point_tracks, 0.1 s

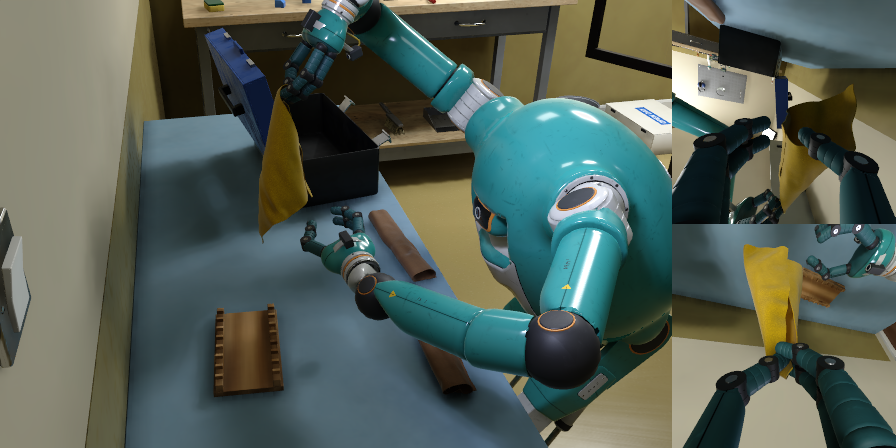R -77 -223 1177, -52 85 11, 53 43 -73, 0, tips 0 -2 144, 12 -1 146, -12 3 148. L -19 -4 1242, -36 -48 80, -92 34 -20, 30, tips 0 24 145, 12 -23 147, -12 -23 147. Base. Camera 788, 0 -86 -51
0: (326.0, 29.0, 1.163)
1: (286.5, 89.6, 1.184)
2: (292.3, 93.0, 1.170)
3: (0.000, -0.002, 0.144)
4: (0.012, -0.001, 0.146)
5: (-0.012, 0.003, 0.148)
10: (349.6, 256.1, 1.146)
11: (311.7, 225.8, 1.237)
12: (337.4, 216.3, 1.247)
13: (0.000, 0.024, 0.145)
14: (0.012, -0.023, 0.147)
15: (-0.012, -0.023, 0.147)
base: (0.000, 0.000, 0.000)

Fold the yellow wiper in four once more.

0: (326.0, 29.0, 1.163)
1: (286.5, 89.6, 1.185)
2: (292.3, 92.9, 1.170)
3: (0.000, 0.017, 0.133)
4: (0.012, -0.016, 0.137)
5: (-0.012, -0.016, 0.137)
10: (352.0, 254.2, 1.154)
11: (312.4, 225.2, 1.243)
12: (337.4, 214.4, 1.253)
13: (0.000, 0.024, 0.146)
